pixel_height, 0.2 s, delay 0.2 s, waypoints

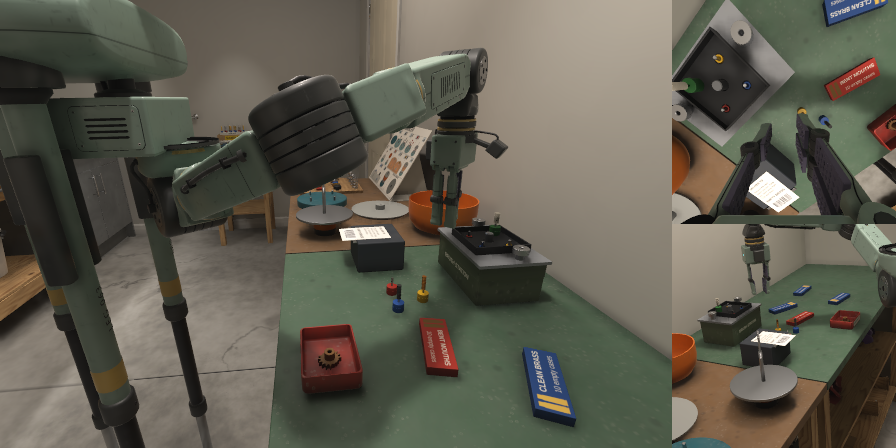R 209 209 612, 1 100 -1, -63 0 -78, 31. Base. Camera 382, -1 35 94, 100 2 0

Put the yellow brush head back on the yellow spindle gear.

R426253100501501501500 B500500500
